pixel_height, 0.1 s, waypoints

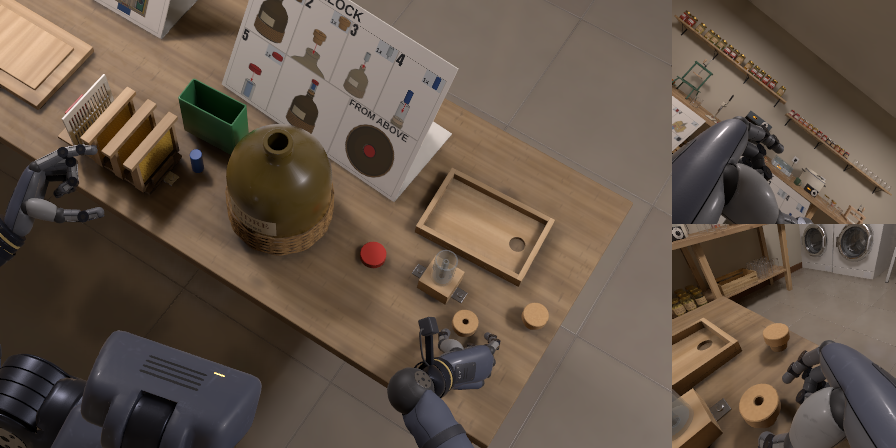R 278 1677 625, 5 71 70, 100 0 -7, 38, tips 15 10 124, 15 83 125, 6 44 75, -10 40 66, -22 39 60. L -316 1330 728, 99 -5 12, 13 42 -90, 51, tips 15 -1 124, 15 -92 126, 6 -43 75, -10 -40 67, -21 -39 60. Camera 1709, 3 89 45, 100 -3 0

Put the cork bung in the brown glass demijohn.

R464324032t500500500i500501500m500500500r500500500l500500501 L091181380500500500499t500500500i500500500m500500500r500500499l500501500
